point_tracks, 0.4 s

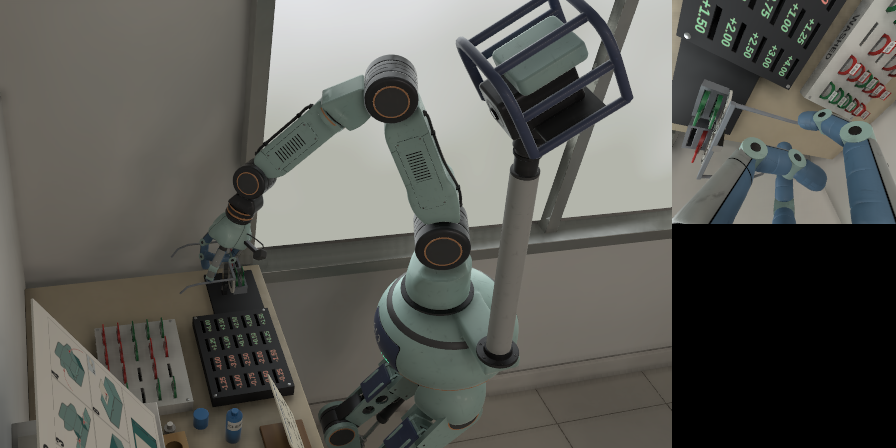R -268 102 1861, -40 79 47, -86 -14 -49, 36, tips 0 28 102, 21 13 146, -21 13 147. Base. Camera 1383, 12 -79 -60
0: (232.2, 226.7, 1.805)
1: (225.0, 270.9, 1.875)
2: (201.5, 267.9, 1.847)
3: (0.000, 0.028, 0.102)
4: (0.021, 0.013, 0.146)
5: (-0.021, 0.013, 0.147)
base: (0.000, 0.000, 0.000)

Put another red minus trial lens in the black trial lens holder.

0: (193.9, 244.8, 1.742)
1: (187.6, 289.8, 1.812)
2: (162.6, 286.6, 1.785)
